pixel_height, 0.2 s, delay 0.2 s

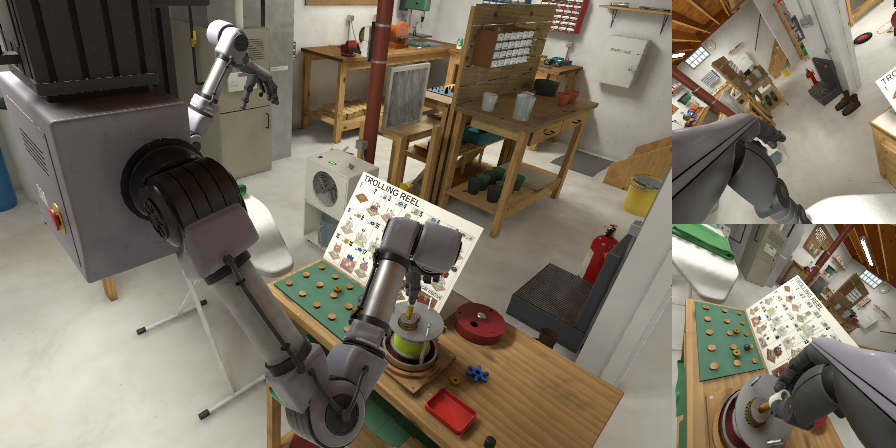R 208 601 741, 3 100 1, 11 -1 99, 10, tips 15 33 124, 21 57 125, 5 59 125, -12 43 56, -28 40 51. L -210 390 1370, 0 100 0, -73 0 -69, 96, tips 15 12 123, 26 -105 124, 5 -106 125, -16 -106 122, -40 -102 103. Base. Camera 805, 4 51 86, 100 -7 0

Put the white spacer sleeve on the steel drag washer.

R408306167500500500490t501514496i500494498m500491496r500500500l500500500 L259102415t500500500 B500500500
